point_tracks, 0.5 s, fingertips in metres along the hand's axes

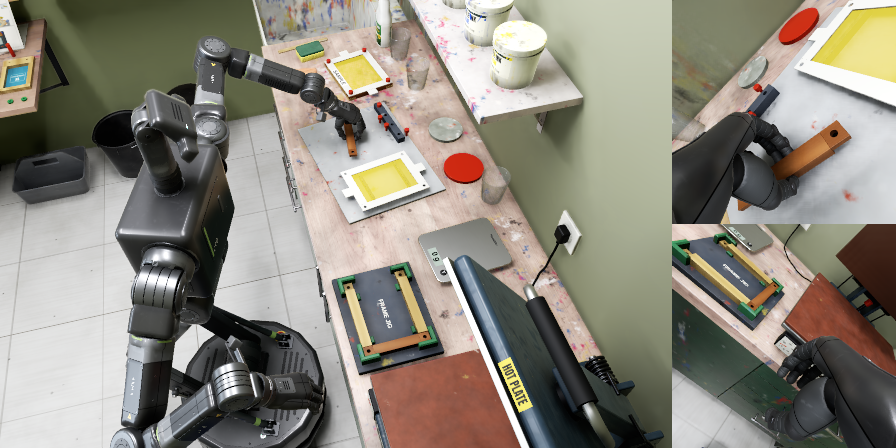R -87 380 1283, 5 61 79, 94 -29 16, 39, tips 15 20 124, 21 74 125, 4 74 125, -12 74 122, -27 76 109. L 45 -285 1931, 5 61 79, -100 8 0, 20, tips 15 -30 124, 23 -66 125, 6 -65 125, -10 -40 60, -21 -40 54. Base. Camera 1383, -5 -61 -79
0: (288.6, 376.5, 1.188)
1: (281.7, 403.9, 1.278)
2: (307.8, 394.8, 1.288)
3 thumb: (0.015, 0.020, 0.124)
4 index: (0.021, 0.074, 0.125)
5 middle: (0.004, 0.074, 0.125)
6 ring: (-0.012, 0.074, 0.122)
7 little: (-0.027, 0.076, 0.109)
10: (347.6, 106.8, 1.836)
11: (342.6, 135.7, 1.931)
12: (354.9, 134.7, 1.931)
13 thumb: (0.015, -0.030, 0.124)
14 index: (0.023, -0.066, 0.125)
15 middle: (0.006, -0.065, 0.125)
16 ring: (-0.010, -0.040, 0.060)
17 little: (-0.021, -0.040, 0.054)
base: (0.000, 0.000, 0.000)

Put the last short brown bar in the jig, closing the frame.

0: (288.5, 376.5, 1.188)
1: (281.6, 403.9, 1.278)
2: (307.7, 394.8, 1.288)
10: (349.7, 105.1, 1.751)
11: (346.4, 135.1, 1.846)
12: (354.6, 135.4, 1.843)
13 thumb: (0.017, -0.046, 0.119)
14 index: (0.022, -0.057, 0.123)
15 middle: (0.005, -0.057, 0.122)
16 ring: (-0.010, -0.041, 0.056)
17 little: (-0.021, -0.042, 0.051)
